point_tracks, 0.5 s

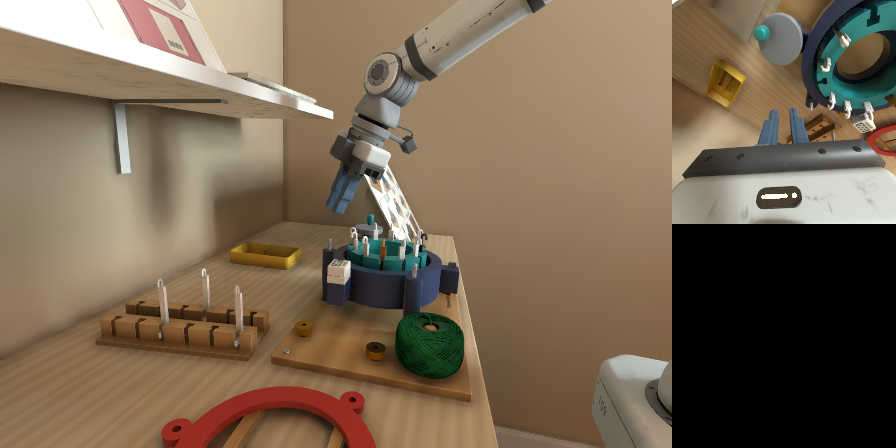R 1 -36 640, -40 87 28, 44 45 -77, 16. Base. Camera 1060, 3 -98 -22
0: (363.6, 140.0, 0.607)
1: (331.3, 198.8, 0.654)
2: (340.1, 206.9, 0.626)
base: (0.000, 0.000, 0.000)

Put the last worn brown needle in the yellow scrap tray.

0: (384.6, 132.9, 0.516)
1: (364.3, 212.7, 0.545)
2: (387.0, 216.1, 0.532)
